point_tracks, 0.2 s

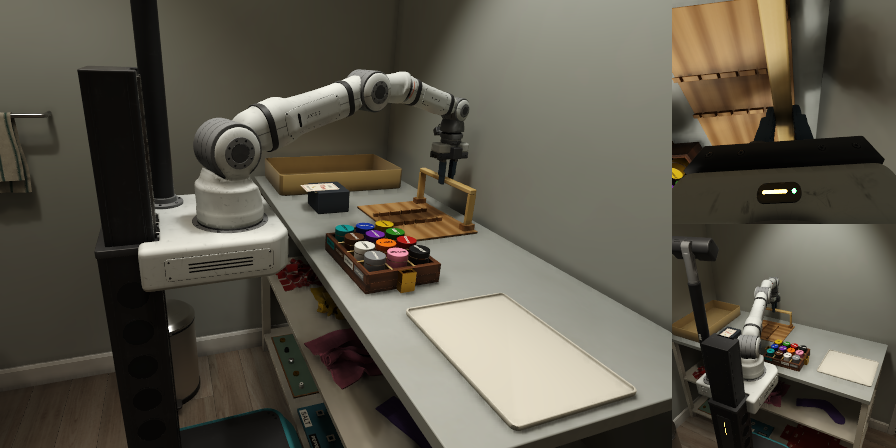R 356 -143 1450, -4 93 35, 93 -10 36, 23. Base. Camera 497, 4 -93 -36
0: (449.6, 142.0, 1.407)
1: (439.3, 179.4, 1.442)
2: (450.5, 178.5, 1.457)
base: (0.000, 0.000, 0.000)

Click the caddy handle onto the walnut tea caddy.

0: (450.0, 138.0, 1.402)
1: (442.6, 175.4, 1.441)
2: (447.9, 175.0, 1.448)
